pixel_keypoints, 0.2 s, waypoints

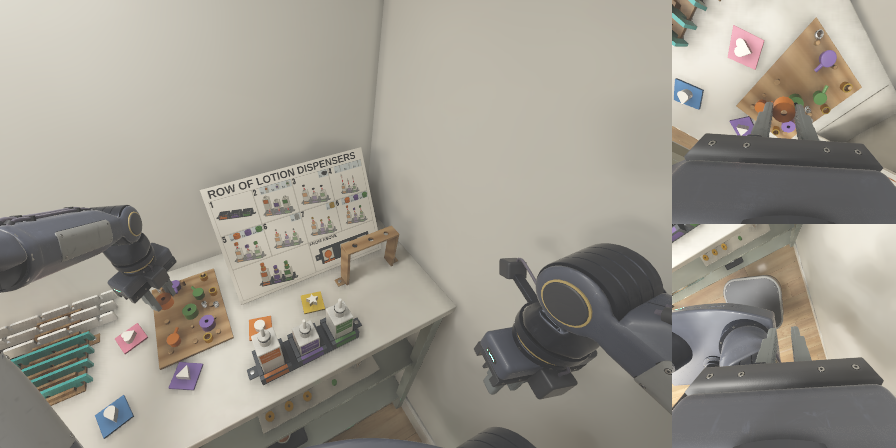R 231 219 432, 0 72 69, 99 -12 12, 20. L -383 164 687, 0 72 69, 38 -64 67, 31. Base. Camera 697, 0 -72 -69

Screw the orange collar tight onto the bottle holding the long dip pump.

R703674500 L317558449346599453334623459 B500500500
